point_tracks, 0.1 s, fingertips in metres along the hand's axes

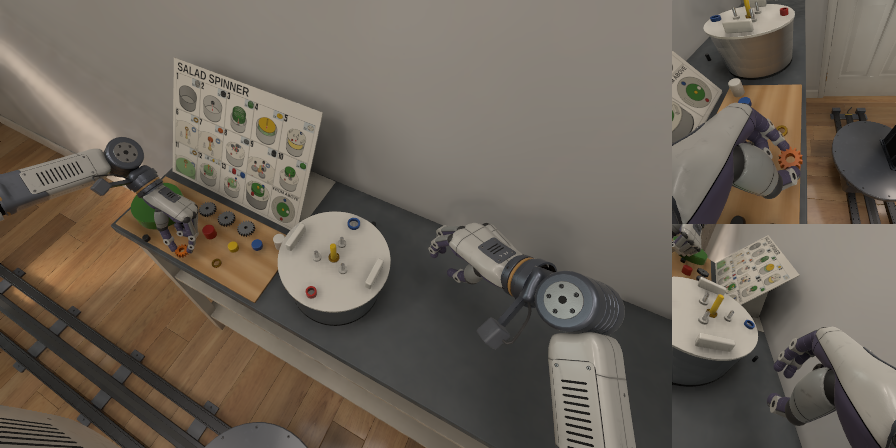R 190 65 618, -15 27 95, -48 -86 17, 27, tips 15 26 124, 24 68 126, 6 68 125, -9 40 66, -21 39 60. L -351 52 813, -4 89 45, -99 -9 8, 10, tips 15 -30 124, 15 -66 126, 6 -44 69, -10 -40 61, -21 -39 55. Base. Camera 753, -2 -55 -83
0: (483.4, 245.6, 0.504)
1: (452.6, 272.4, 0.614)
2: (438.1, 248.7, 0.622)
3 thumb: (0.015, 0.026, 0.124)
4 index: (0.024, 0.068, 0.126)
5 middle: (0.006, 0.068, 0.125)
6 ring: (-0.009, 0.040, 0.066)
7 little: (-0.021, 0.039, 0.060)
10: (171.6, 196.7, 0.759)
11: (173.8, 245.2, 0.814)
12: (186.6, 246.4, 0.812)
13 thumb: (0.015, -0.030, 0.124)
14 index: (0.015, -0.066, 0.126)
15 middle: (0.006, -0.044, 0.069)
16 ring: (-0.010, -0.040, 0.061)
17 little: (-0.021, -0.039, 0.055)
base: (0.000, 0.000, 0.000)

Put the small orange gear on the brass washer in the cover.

0: (483.2, 245.6, 0.505)
1: (452.4, 272.4, 0.615)
2: (438.0, 248.9, 0.623)
3 thumb: (0.015, 0.025, 0.124)
5 middle: (0.006, 0.068, 0.126)
10: (178.2, 193.6, 0.741)
11: (186.6, 244.3, 0.795)
12: (195.6, 243.8, 0.795)
13 thumb: (0.016, -0.039, 0.122)
14 index: (0.016, -0.057, 0.123)
15 middle: (0.006, -0.044, 0.066)
16 ring: (-0.010, -0.040, 0.059)
17 little: (-0.021, -0.040, 0.053)
